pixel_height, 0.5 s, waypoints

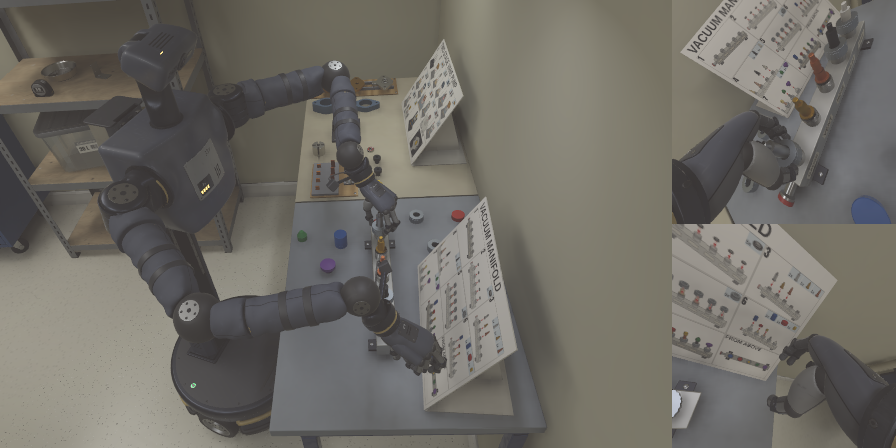R 100 909 527, 0 100 0, 95 0 -33, 58, tips 15 11 124, 24 83 125, 6 84 125, -10 40 66, -21 39 60. L 57 970 986, 0 100 0, -78 0 63, 38, tips 15 -20 124, 24 -73 125, 6 -73 125, -11 -43 56, -22 -42 51. Base. Camera 1062, -5 69 72, 100 7 0

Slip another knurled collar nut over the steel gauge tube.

R413359153500500500501t500500500i500500500m500500500r500500499l500500500 L379225092500501500511t500507500i500493500m500493500r500500501l500500500 B500500500
